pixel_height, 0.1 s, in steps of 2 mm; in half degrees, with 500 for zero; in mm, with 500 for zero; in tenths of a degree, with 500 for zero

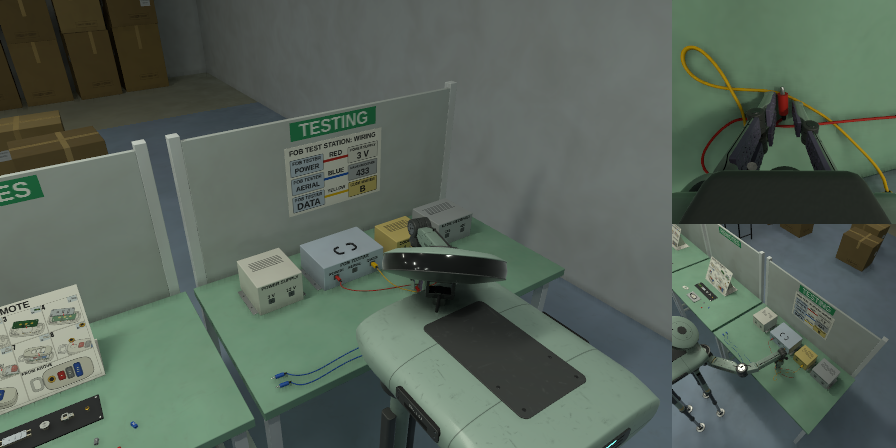R 290 1143 1503, 1 99 -11, -99 0 -12, 21. Base. Camera 1966, -1 50 87, 100 2 0

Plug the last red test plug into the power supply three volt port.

R416284411 B500500500
